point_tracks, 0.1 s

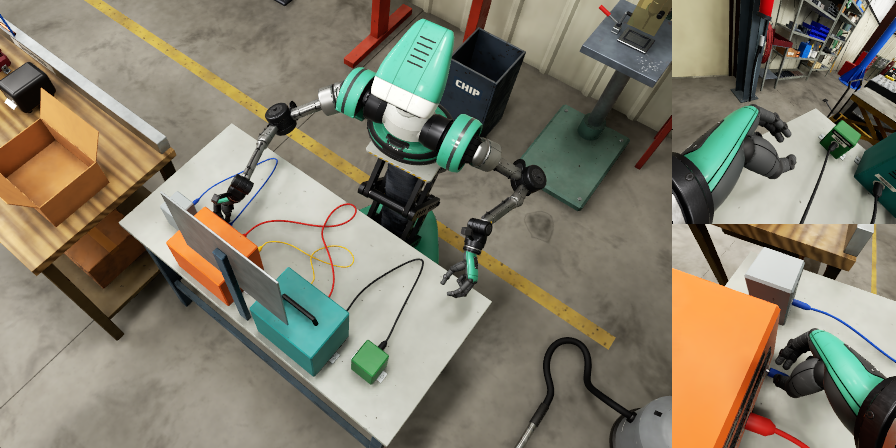R -416 -8 2133, -4 84 54, -72 -40 57, 13, tips 15 33 124, 24 62 125, 6 61 125, -10 40 65, -21 40 59. L 365 206 1876, -73 61 32, -45 -78 45, 28, tips 15 -26 124, 24 -69 125, 6 -68 125, -10 -40 66, -22 -39 59. Base. Camera 1936, -1 -49 -87
0: (220.8, 192.6, 2.068)
1: (225.7, 222.5, 2.124)
2: (220.3, 219.0, 2.143)
3: (0.015, 0.033, 0.124)
4: (0.024, 0.062, 0.125)
5: (0.006, 0.061, 0.125)
6: (-0.010, 0.040, 0.065)
7: (-0.021, 0.040, 0.059)
10: (476.6, 264.8, 1.837)
11: (443.0, 280.2, 1.886)
12: (450.8, 292.2, 1.865)
13: (0.015, -0.026, 0.124)
14: (0.024, -0.069, 0.125)
15: (0.006, -0.068, 0.125)
16: (-0.010, -0.040, 0.066)
17: (-0.022, -0.039, 0.059)
base: (0.000, 0.000, 0.000)

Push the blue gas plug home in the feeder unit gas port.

0: (223.3, 190.7, 2.078)
1: (227.6, 222.2, 2.122)
2: (219.9, 217.6, 2.148)
3: (0.015, 0.026, 0.124)
4: (0.024, 0.067, 0.125)
5: (0.007, 0.067, 0.125)
6: (-0.010, 0.041, 0.066)
10: (476.6, 264.9, 1.837)
11: (443.1, 280.3, 1.886)
12: (450.9, 292.4, 1.865)
13: (0.014, -0.026, 0.124)
14: (0.023, -0.069, 0.125)
16: (-0.010, -0.040, 0.065)
17: (-0.021, -0.039, 0.060)
